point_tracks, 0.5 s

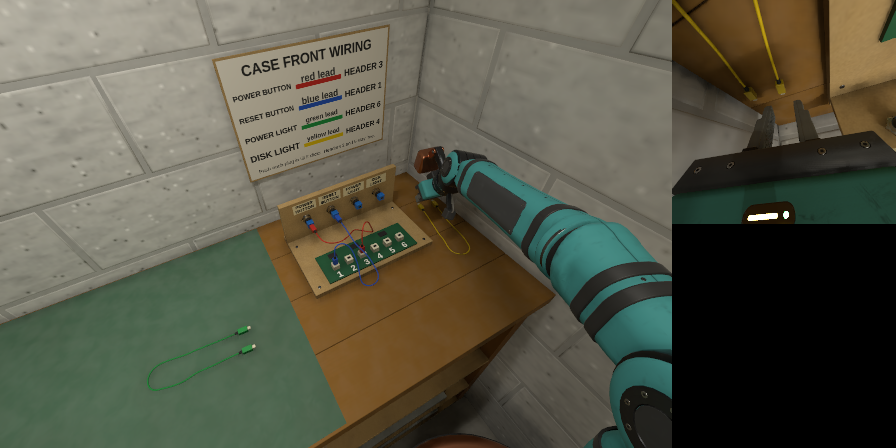R 269 -82 918, -13 19 97, -96 24 -17, 28. Camera 658, -5 -71 -71
0: (442.1, 183.6, 0.801)
1: (430.5, 194.4, 0.922)
2: (416.3, 197.9, 0.914)

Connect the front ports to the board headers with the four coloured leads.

0: (438.9, 193.8, 0.827)
1: (428.2, 203.1, 0.948)
2: (414.3, 206.5, 0.940)
